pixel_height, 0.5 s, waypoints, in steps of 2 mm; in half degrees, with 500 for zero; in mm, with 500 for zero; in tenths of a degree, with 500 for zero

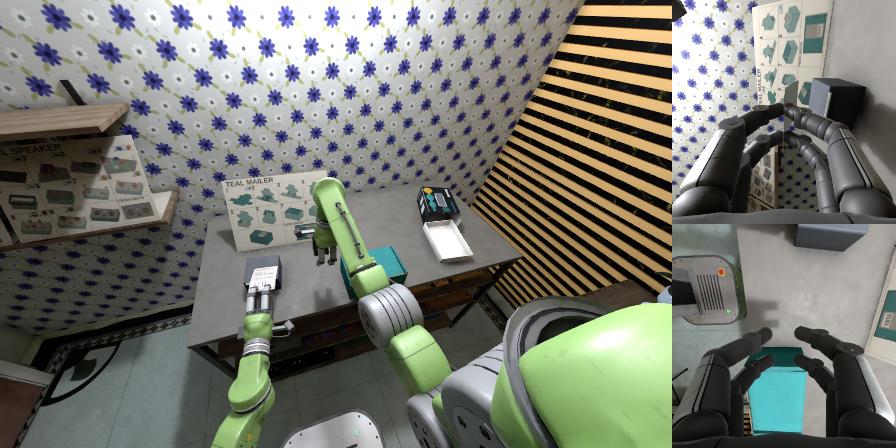R -39 590 448, -10 99 -3, -27 0 96, 24, tips 18 -20 147, 18 20 147, -18 19 147, -18 -20 147. L -211 599 333, -16 7 98, 1 100 -7, 0, tips 19 6 146, 18 -6 146, -18 -6 146, -18 6 146. Base. Camera 1565, 0 70 71, 100 -1 0

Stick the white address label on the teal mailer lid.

R323256487500500501501t500500500i500500501m500500500r500499500 L263289483500500501500t500493497i500510495m500511495r500488495 B485384499
